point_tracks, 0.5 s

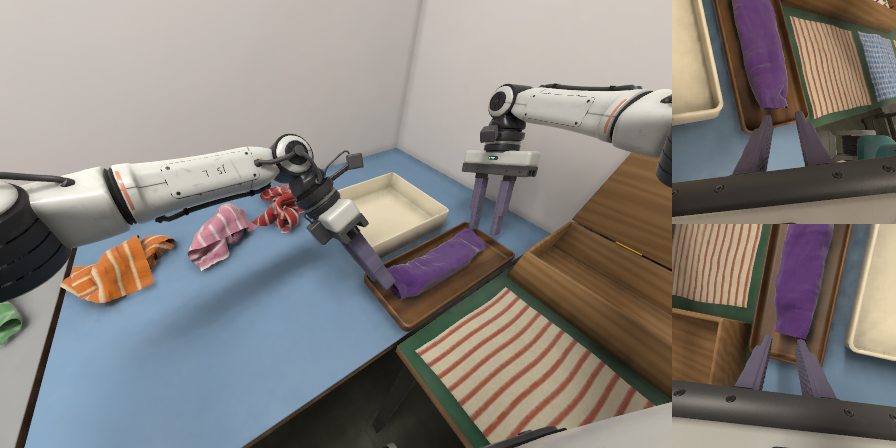R 341 5 557, -3 96 29, -52 -26 81, 36. L 80 96 446, 59 75 30, 34 11 -93, 34. Base. Head -15 42. Camera 438, 0 -74 -67
0: (495.0, 172.2, 0.523)
1: (496.3, 228.8, 0.535)
2: (471.5, 222.2, 0.580)
10: (340.6, 226.6, 0.410)
11: (386.7, 280.1, 0.420)
12: (371.6, 271.0, 0.471)
base: (0.000, 0.000, 0.000)
head: (-0.263, 0.732)

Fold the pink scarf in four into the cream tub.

0: (514.4, 162.2, 0.492)
1: (504.5, 221.3, 0.521)
2: (479.3, 211.5, 0.563)
10: (334.7, 219.9, 0.369)
11: (377.6, 277.6, 0.402)
12: (360.5, 264.2, 0.449)
head: (-0.264, 0.732)
